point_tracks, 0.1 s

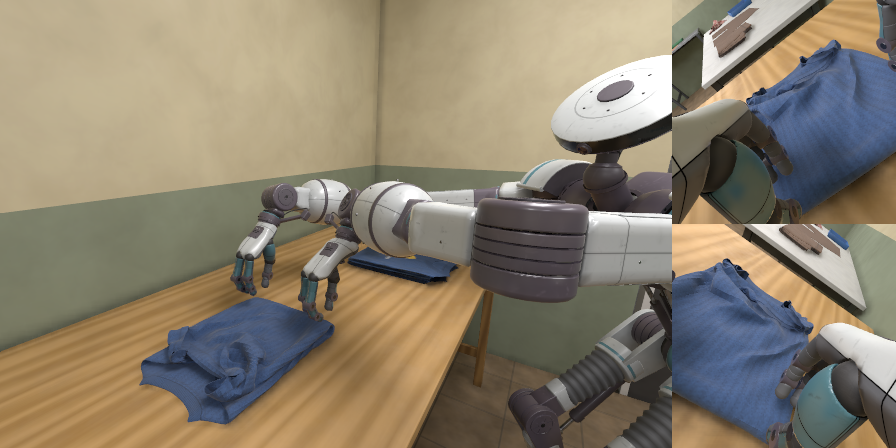R -213 166 904, -1 97 25, -56 20 -80, 30, tips 21 33 153, 30 83 155, 6 84 155. L -34 199 788, 0 97 24, 65 -18 74, 30, tips 22 -33 153, 30 -83 154, 5 -83 154. Base. Camera 454, 0 -97 -24
0: (254.7, 241.9, 0.875)
1: (263.8, 280.7, 0.924)
2: (249.9, 287.1, 0.884)
3: (0.021, 0.033, 0.153)
4: (0.030, 0.083, 0.155)
5: (0.006, 0.084, 0.155)
10: (320.3, 258.9, 0.758)
11: (327.5, 302.8, 0.806)
12: (313.4, 310.5, 0.769)
13: (0.022, -0.033, 0.153)
14: (0.030, -0.083, 0.154)
15: (0.005, -0.083, 0.154)
base: (0.000, 0.000, 0.000)

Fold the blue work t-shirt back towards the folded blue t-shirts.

0: (254.9, 243.0, 0.876)
1: (263.9, 281.7, 0.926)
2: (250.0, 288.1, 0.885)
3: (0.022, 0.032, 0.153)
4: (0.030, 0.084, 0.155)
5: (0.006, 0.083, 0.154)
10: (320.3, 260.5, 0.759)
11: (327.1, 304.1, 0.808)
12: (313.9, 312.3, 0.769)
